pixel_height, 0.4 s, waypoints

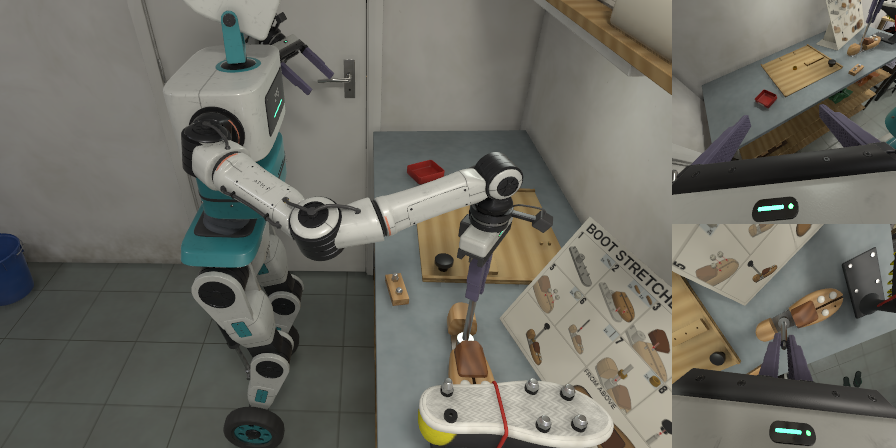R 246 661 648, 0 100 0, -60 0 -80, 13. L -73 521 1423, 72 59 -37, -47 2 -88, 128. Base. Camera 843, -2 60 80, 100 4 0

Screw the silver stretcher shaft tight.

R474289181500598500487 L318081321 B500500500
